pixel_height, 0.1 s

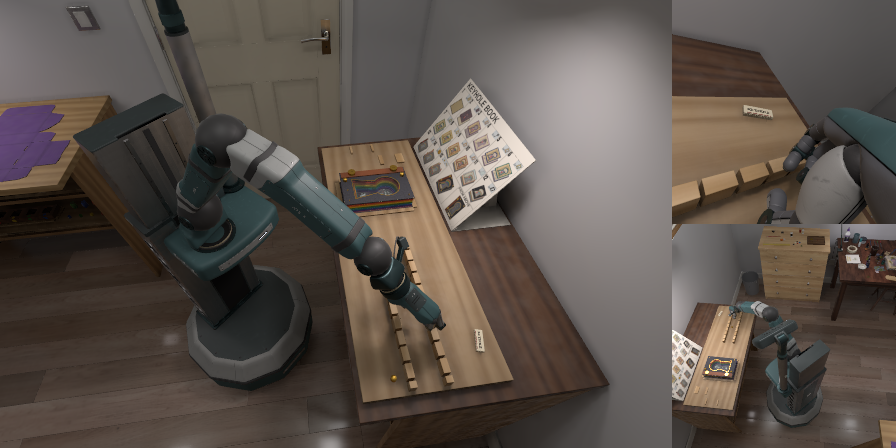R 187 738 323, 16 98 15, 72 -1 -70, 12, tips 17 28 107, 17 66 108, 6 43 74. Base. Camera 811, -1 77 63, 100 2 0

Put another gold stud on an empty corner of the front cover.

R411337069502513498501t500501501i500500500m499500500 B500500500
